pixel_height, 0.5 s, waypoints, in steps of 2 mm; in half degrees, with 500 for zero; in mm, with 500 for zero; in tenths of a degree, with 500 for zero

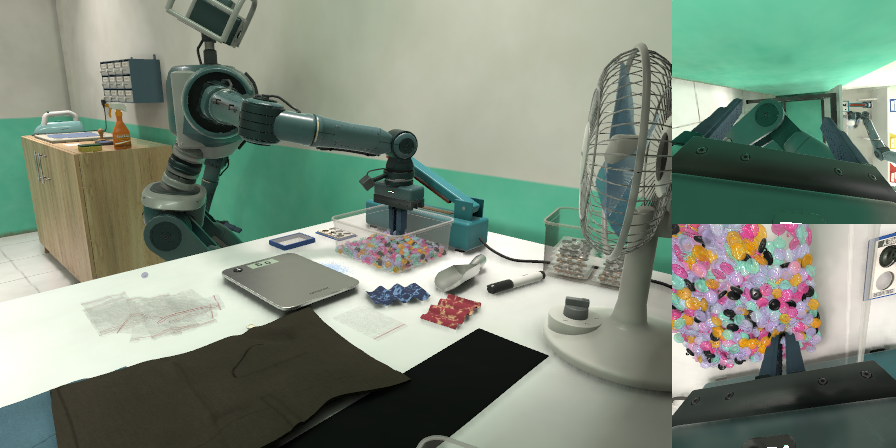R 138 333 1070, 0 100 1, -66 0 75, 7. L -381 591 1833, 90 18 -40, 0 -91 -41, 110. Base. Camera 1103, 0 27 96, 100 1 0

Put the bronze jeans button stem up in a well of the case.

R398224400500500500493 L239241256500500500500 B500500500
